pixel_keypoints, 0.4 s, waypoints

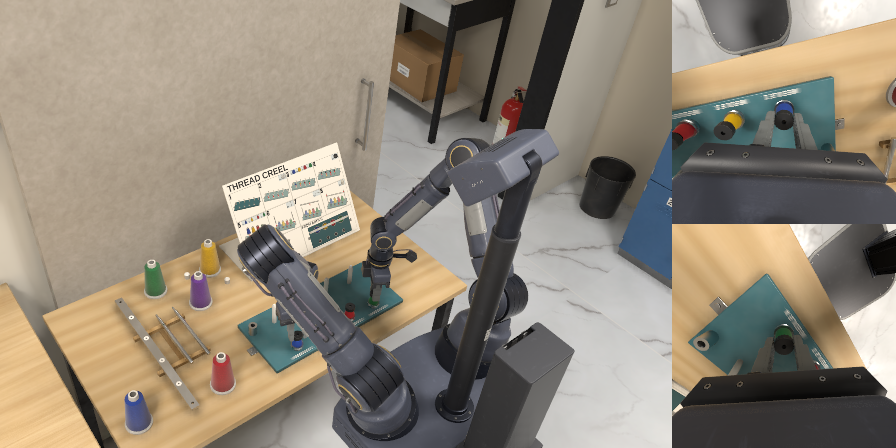R 112 196 1914, -6 76 64, 12 64 -75, 27. L -101 292 1776, -7 77 64, -93 18 -32, 26. Base. Camera 1436, 7 -76 -64

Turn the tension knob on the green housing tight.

R542554501541596496534604504 L463616500456660507466666493 B500500500
